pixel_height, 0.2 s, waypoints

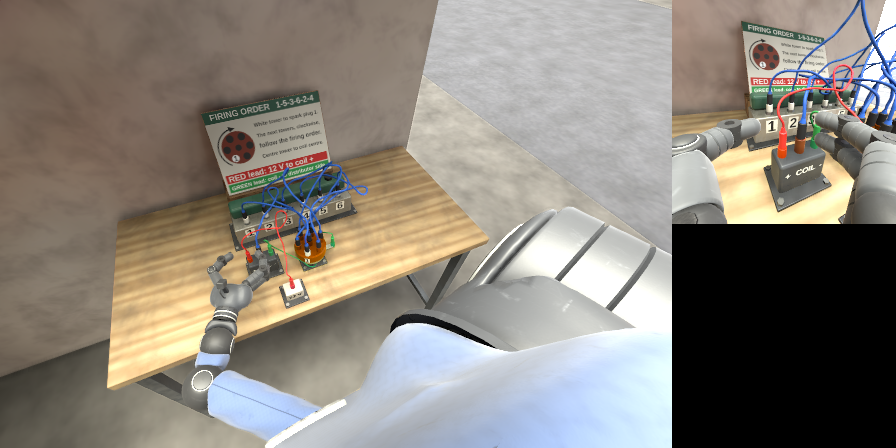R -281 755 506, 2 5 100, 100 1 -2, 68, tips 0 -41 167, 15 48 169, -15 52 171. Base. Head -38 50. Camera 899, 0 77 64, 100 0 0

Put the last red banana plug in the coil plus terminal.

R238259169495491499491t500500500i500493500m500489499 B500500500
